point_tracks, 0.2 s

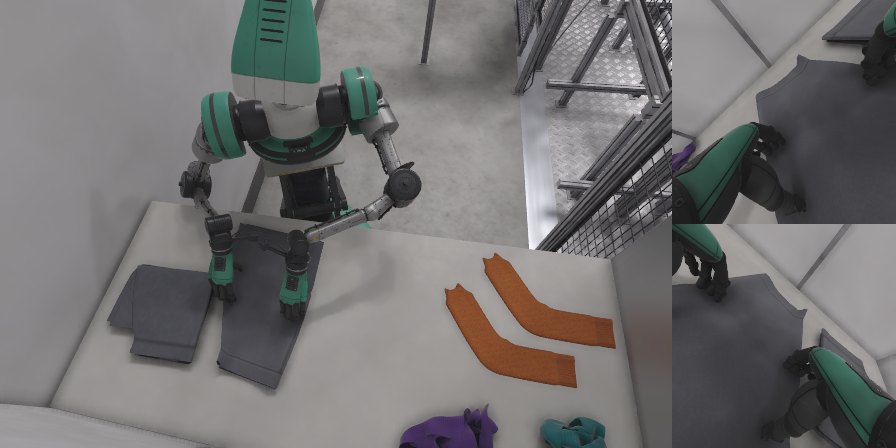R -314 188 1181, 9 50 86, -13 87 -48, 85, tips 14 -4 124, 21 96 125, 4 96 125, -13 96 122, -27 93 108. L -128 233 1139, 8 50 86, 26 -85 46, 81, tips 15 1 125, 21 -95 125, 4 -96 125, -13 -89 122, -28 -91 109. Base. Camera 1950, -8 -49 -87
0: (221.8, 267.8, 1.077)
1: (239.4, 267.4, 1.206)
2: (230.9, 298.9, 1.155)
3: (0.014, -0.004, 0.124)
4: (0.021, 0.096, 0.125)
5: (0.004, 0.096, 0.125)
6: (-0.013, 0.096, 0.122)
7: (-0.027, 0.093, 0.108)
10: (285.1, 285.8, 1.035)
11: (298.0, 284.3, 1.162)
12: (287.7, 315.7, 1.115)
13: (0.015, 0.001, 0.125)
14: (0.021, -0.095, 0.125)
15: (0.004, -0.096, 0.125)
16: (-0.013, -0.089, 0.122)
17: (-0.028, -0.091, 0.109)
base: (0.000, 0.000, 0.000)

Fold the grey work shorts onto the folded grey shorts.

0: (222.3, 268.7, 1.080)
1: (239.7, 268.0, 1.209)
2: (231.4, 299.2, 1.160)
3: (0.015, -0.002, 0.124)
4: (0.021, 0.097, 0.125)
6: (-0.013, 0.097, 0.122)
7: (-0.028, 0.097, 0.106)
10: (285.5, 286.7, 1.040)
11: (298.5, 284.7, 1.167)
12: (288.4, 315.8, 1.122)
13: (0.015, 0.000, 0.125)
14: (0.021, -0.094, 0.126)
15: (0.004, -0.094, 0.126)
17: (-0.028, -0.091, 0.108)
